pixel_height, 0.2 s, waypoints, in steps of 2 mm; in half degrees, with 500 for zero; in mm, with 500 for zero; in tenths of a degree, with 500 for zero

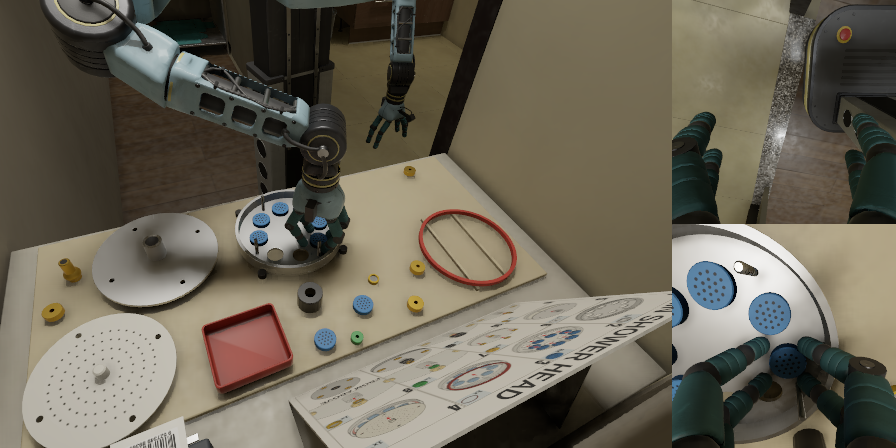R 7 528 461, 0 100 0, 96 0 -29, 22, tips 19 -19 131, 19 19 131, -19 20 131, -19 -19 131. L 232 719 1095, 0 100 0, -80 0 -59, 112, tips 19 66 131, 19 -66 131, -19 -66 131, -19 66 131. Base. Camera 1358, 6 73 68, 100 -8 0

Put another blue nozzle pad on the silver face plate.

R316235415500500500508t500497500i500506500m500505500r500496500 L386136320 B500500500
